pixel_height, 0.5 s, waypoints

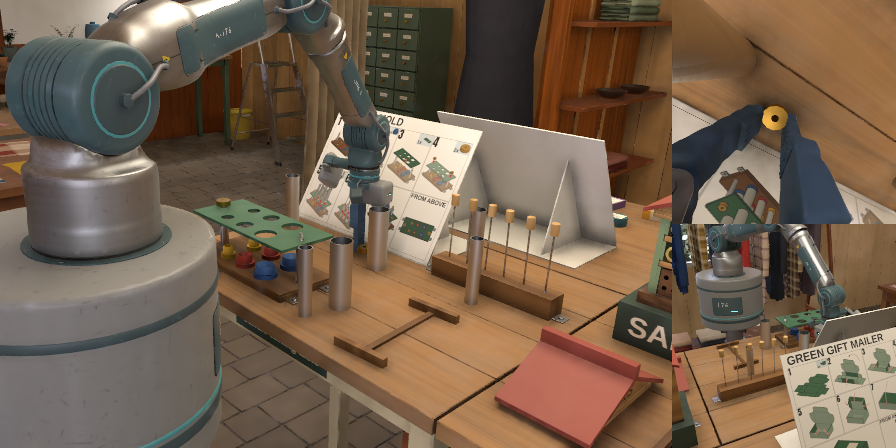R 68 508 1315, 0 100 0, -85 0 52, 26. Base. Camera 522, 1 33 94, 100 -3 0

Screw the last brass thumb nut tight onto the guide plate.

R345216080500475500474 B500500500
